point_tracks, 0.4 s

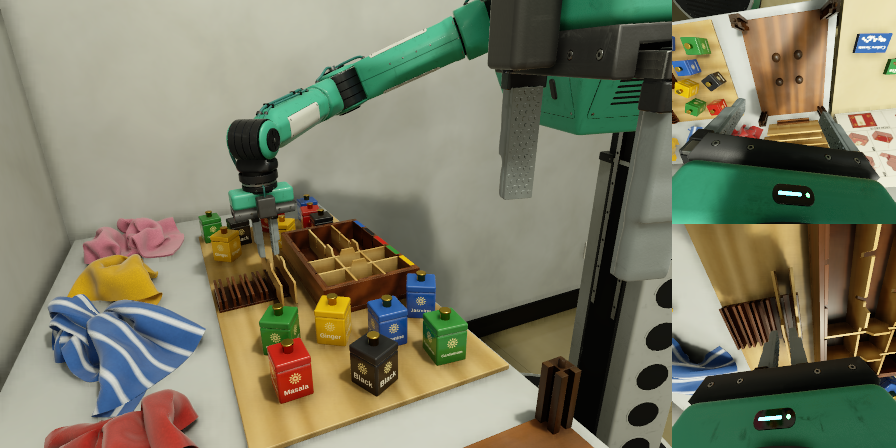R -129 48 833, 7 93 35, 93 -19 32, 15. L 130 -9 248, 6 93 36, 7 35 -93, 110. Base. Camera 1187, -6 -93 -35
0: (259.2, 187.5, 0.790)
1: (258.2, 249.8, 0.827)
2: (276.2, 246.0, 0.839)
10: (596.9, -33.6, 0.205)
11: (649.2, 255.5, 0.187)
12: (512.5, 178.1, 0.309)
base: (0.000, 0.000, 0.000)

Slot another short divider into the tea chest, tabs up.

0: (259.6, 189.9, 0.791)
1: (258.4, 252.0, 0.828)
2: (276.4, 248.2, 0.840)
10: (597.4, -33.5, 0.205)
11: (649.7, 255.8, 0.187)
12: (512.7, 178.4, 0.308)
